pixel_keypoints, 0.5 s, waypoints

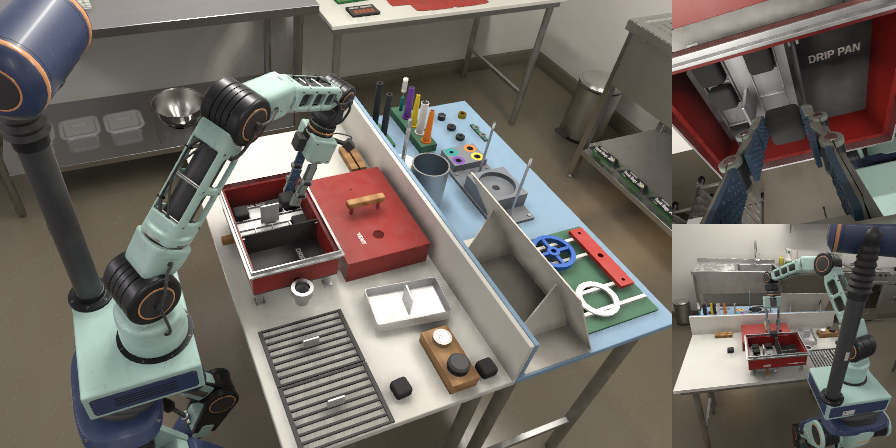R -105 -80 1408, -37 75 55, 38 66 -65, 39. Base. Camera 1940, 6 -71 -70

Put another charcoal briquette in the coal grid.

R468413535449459531455478536 B500500500
